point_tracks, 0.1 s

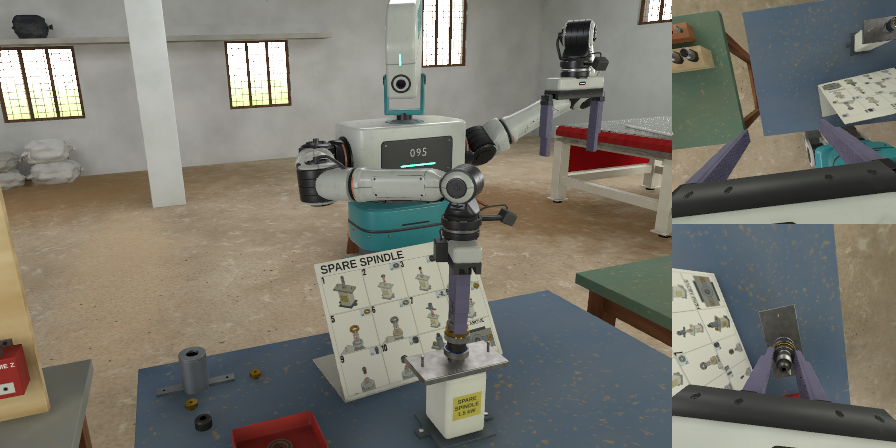R 225 179 974, 4 96 29, -3 29 -96, 37. L 557 -181 1265, 4 96 29, -94 13 -31, 128. Base. Camera 689, -4 -96 -29
0: (458.8, 259.1, 0.939)
1: (453.8, 313.1, 1.001)
2: (459.7, 327.4, 0.947)
10: (572.2, 96.2, 1.230)
11: (542.3, 150.3, 1.242)
12: (592.0, 145.0, 1.288)
base: (0.000, 0.000, 0.000)

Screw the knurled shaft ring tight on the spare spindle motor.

0: (458.8, 258.6, 0.939)
1: (458.4, 317.3, 0.982)
2: (454.9, 321.9, 0.966)
10: (572.3, 96.3, 1.231)
11: (542.4, 150.3, 1.242)
12: (592.1, 145.1, 1.288)
